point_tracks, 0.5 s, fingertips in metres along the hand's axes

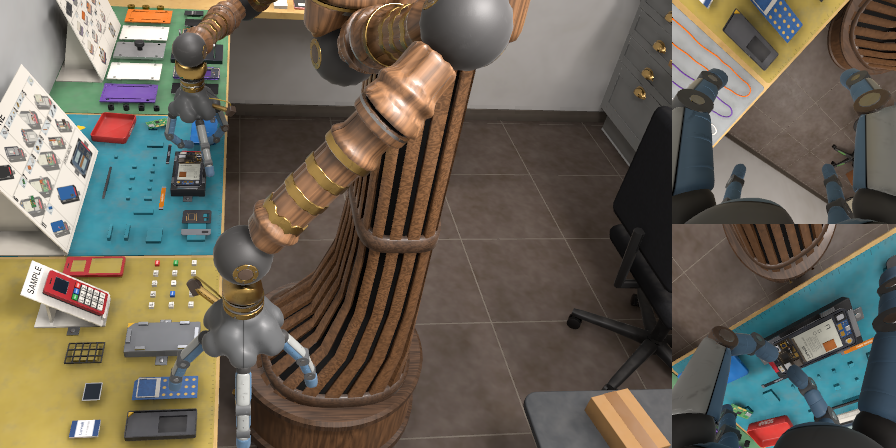R -372 -209 1816, -6 75 65, -93 19 -31, 24, tips 0 -24 161, 144 0 159, 0 20 160, -140 0 163. L -151 257 1103, -8 76 64, -9 -65 75, 195, tips 0 110 179, 110 0 179, 0 -110 179, -110 0 179. Base. Camera 1937, 9 -76 -64
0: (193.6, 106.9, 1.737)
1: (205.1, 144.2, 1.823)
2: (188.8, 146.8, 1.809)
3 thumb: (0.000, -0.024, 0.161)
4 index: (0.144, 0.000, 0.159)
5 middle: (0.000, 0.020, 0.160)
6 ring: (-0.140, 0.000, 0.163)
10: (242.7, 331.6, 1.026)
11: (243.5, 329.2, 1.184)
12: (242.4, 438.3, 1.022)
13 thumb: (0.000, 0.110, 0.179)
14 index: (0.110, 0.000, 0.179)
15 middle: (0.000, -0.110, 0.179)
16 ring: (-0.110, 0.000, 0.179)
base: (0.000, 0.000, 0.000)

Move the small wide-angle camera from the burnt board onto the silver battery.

0: (193.9, 108.9, 1.743)
1: (206.8, 147.0, 1.825)
2: (188.0, 147.9, 1.817)
3 thumb: (0.000, -0.025, 0.163)
4 index: (0.146, 0.000, 0.157)
5 middle: (0.000, 0.024, 0.163)
6 ring: (-0.146, 0.000, 0.157)
10: (242.6, 331.8, 1.026)
11: (243.4, 329.4, 1.184)
12: (242.3, 438.5, 1.022)
